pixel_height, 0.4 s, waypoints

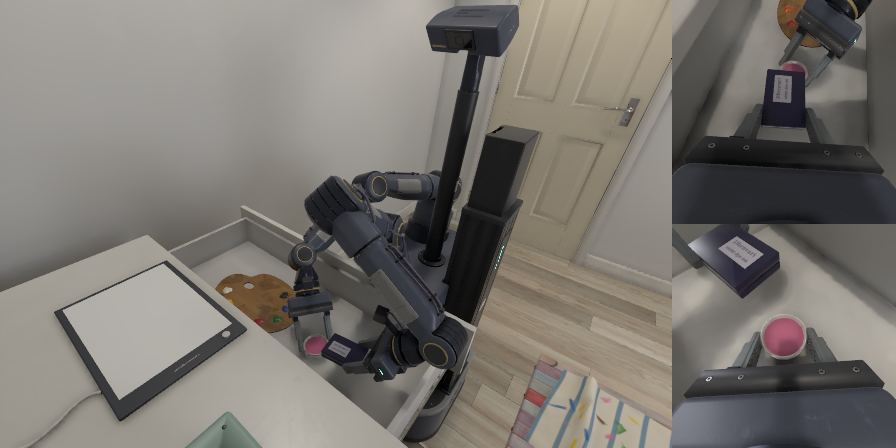R -32 689 554, 20 67 -71, -96 0 -27, 63. L 63 622 469, -61 69 38, 52 0 85, 59. Camera 710, 1 52 86, 100 -3 0

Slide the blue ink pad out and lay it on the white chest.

R315343019500500500492 L356351103500491500492
